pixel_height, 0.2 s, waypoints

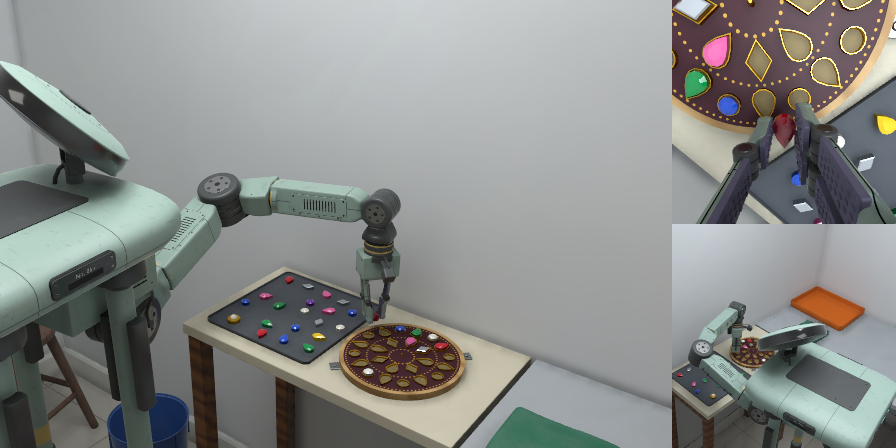R 100 843 1432, -1 100 0, -97 -1 -26, 19. Base. Camera 913, 1 41 91, 100 -2 0

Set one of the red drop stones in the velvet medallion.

R385316059500491498497 B500500500
